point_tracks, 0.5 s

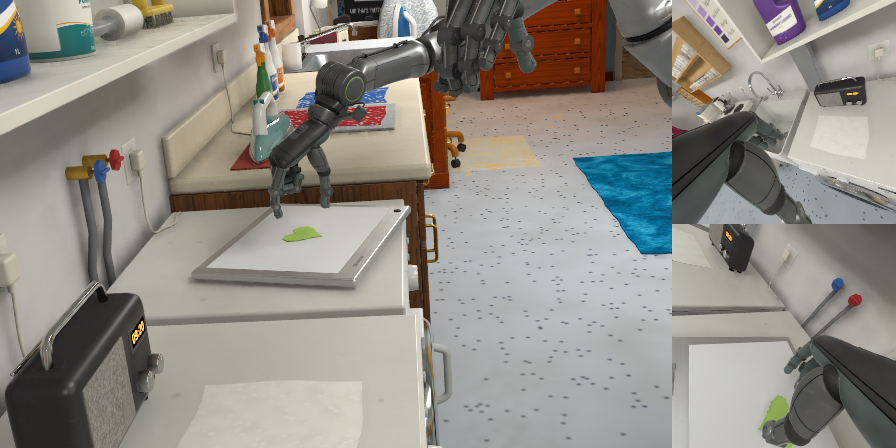R -66 -36 1594, 8 94 32, -90 21 -38, 53, tips 18 7 148, 18 105 149, 8 51 88, -12 47 79, -25 46 71. L 168 -170 909, 9 94 32, 75 -27 60, 114, tips 18 13 147, 25 -124 148, 5 -124 149, -15 -125 145, -33 -123 122. Camera 563, -8 -95 -32
0: (294.3, 143.9, 1.556)
1: (317.8, 200.8, 1.608)
2: (283.1, 208.4, 1.580)
3: (0.018, 0.007, 0.148)
4: (0.018, 0.105, 0.149)
5: (0.008, 0.051, 0.088)
6: (-0.012, 0.047, 0.079)
7: (-0.025, 0.046, 0.071)
10: (484.8, -46.1, 0.871)
11: (525.5, 59.0, 0.949)
12: (446.9, 78.3, 0.868)
13: (0.018, 0.013, 0.147)
14: (0.025, -0.124, 0.148)
15: (0.005, -0.124, 0.149)
16: (-0.015, -0.125, 0.145)
17: (-0.033, -0.123, 0.122)

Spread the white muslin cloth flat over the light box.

0: (294.5, 143.9, 1.556)
1: (329.0, 198.4, 1.618)
2: (271.6, 211.0, 1.571)
3: (0.017, -0.011, 0.147)
4: (0.027, 0.122, 0.150)
5: (0.007, 0.108, 0.149)
6: (-0.012, 0.048, 0.078)
7: (-0.025, 0.046, 0.070)
10: (484.9, -46.1, 0.871)
11: (525.5, 59.2, 0.949)
12: (446.8, 78.3, 0.868)
